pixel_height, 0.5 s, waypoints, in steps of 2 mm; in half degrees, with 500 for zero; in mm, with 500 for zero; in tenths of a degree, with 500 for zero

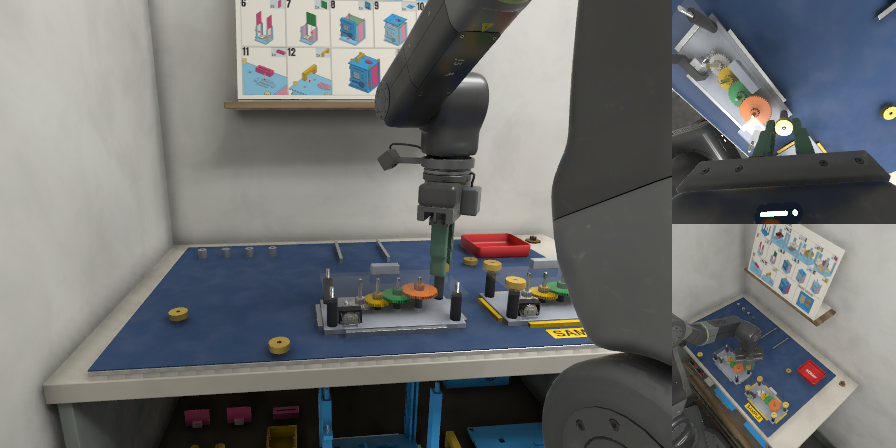R 150 205 563, 0 100 0, 45 0 89, 24. Base. Camera 1074, 0 25 97, 100 0 0

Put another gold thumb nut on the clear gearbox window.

R441254441501500500515 B500500500
